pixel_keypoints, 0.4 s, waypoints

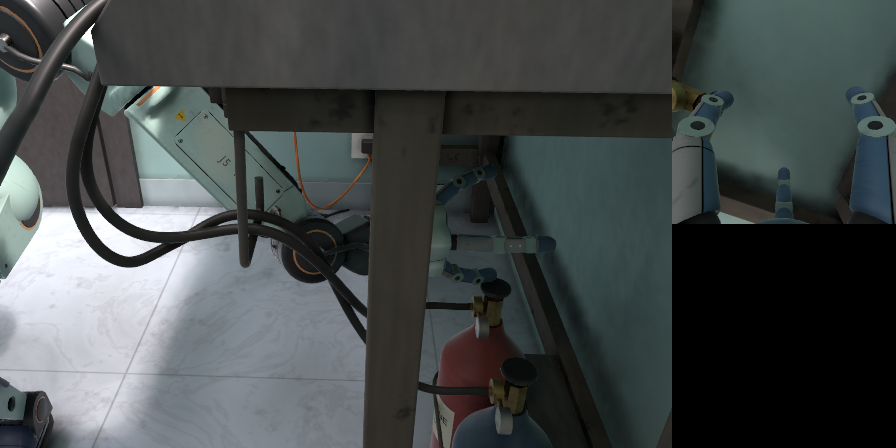R 205 10 788, 95 -5 31, 16 -78 -61, 140, tips 0 -71 149, 71 41 147, -71 41 147. Camera 884, 0 -85 -52

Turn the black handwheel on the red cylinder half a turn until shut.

R580534520649599514692452509t500456476i500500500m500500500
